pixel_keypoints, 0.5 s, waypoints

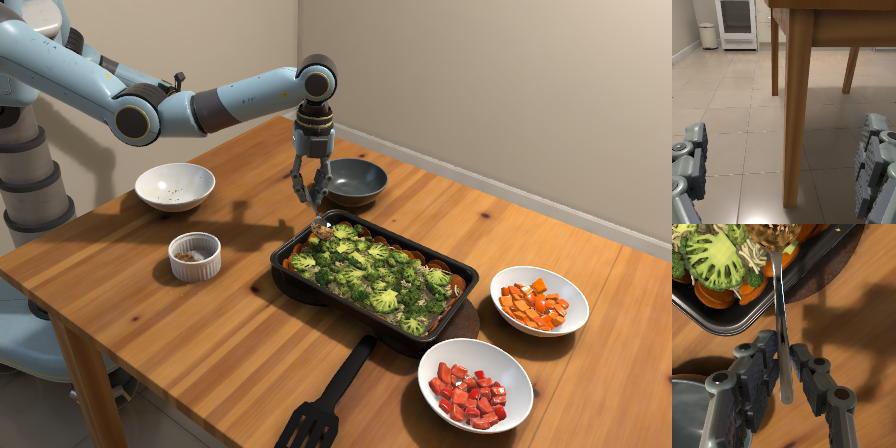R -52 -52 1068, -9 85 53, -97 6 -25, 11. L -394 -319 1723, 75 48 -46, -65 43 -62, 104. Camera 1418, 6 -80 -59

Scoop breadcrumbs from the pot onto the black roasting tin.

R474352474489434483476439487 L348322500
